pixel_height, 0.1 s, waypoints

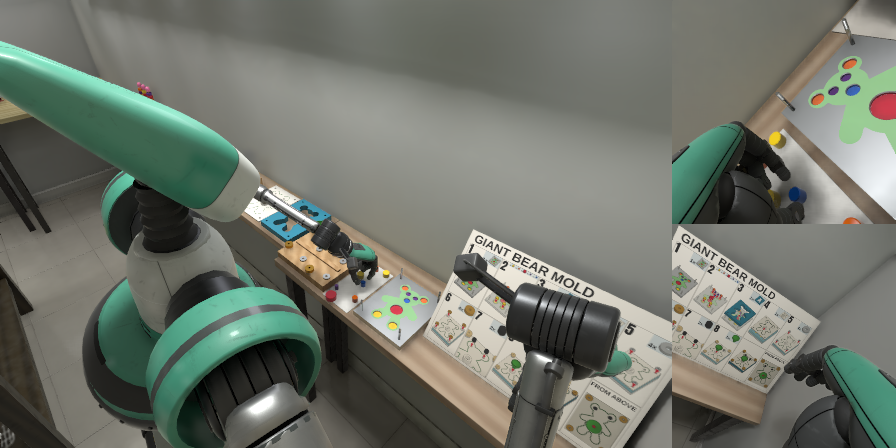R 249 441 258, 0 100 0, 83 0 55, 96, tips 15 -12 123, 21 106 124, 4 106 125, -13 107 122, -28 104 102. L 55 777 769, 0 100 0, -88 0 -47, 13, tips 15 -27 124, 15 -67 125, 6 -43 75, -10 -40 66, -22 -39 59. Base. Camera 810, -2 60 80, 100 3 0

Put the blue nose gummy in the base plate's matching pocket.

R545375369 L363280023500500500494t500496500i500505500m500500500r500500500l501500499 B500500500
